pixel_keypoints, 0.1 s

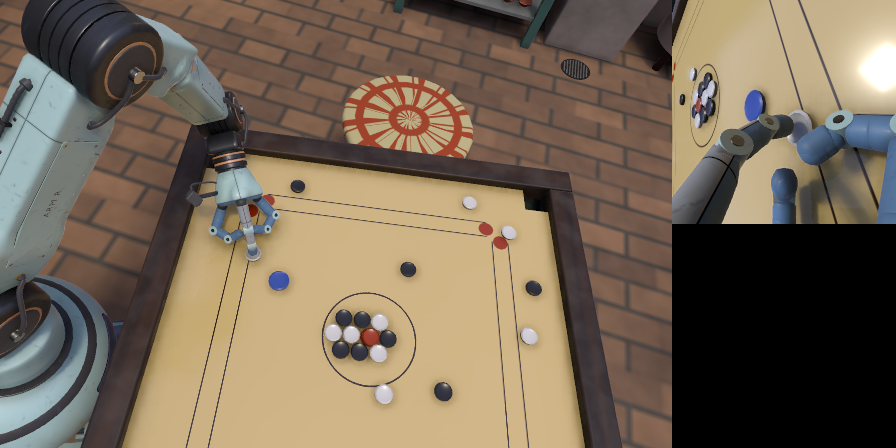R -158 45 855, 22 97 12, -25 -7 97, 10, tips 0 0 146, 17 9 109, -16 10 108. Base. Camera 800, 8 -49 -87

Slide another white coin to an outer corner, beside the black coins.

R401445508417539505416536511i500500500m500500501 B500500500
